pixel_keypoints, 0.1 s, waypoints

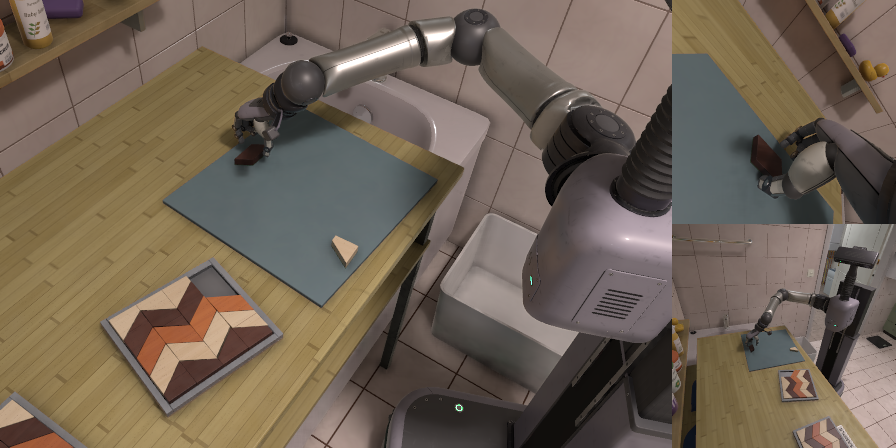R -154 -147 1152, -7 66 75, -83 -45 32, 30, tips 12 10 104, 12 69 106, 5 36 62, -8 34 55. Base. Camera 1618, 8 -66 -75

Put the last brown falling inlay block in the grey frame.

R414308505426393506407379504t500505500i500495500m500500499r500500500 B500500500
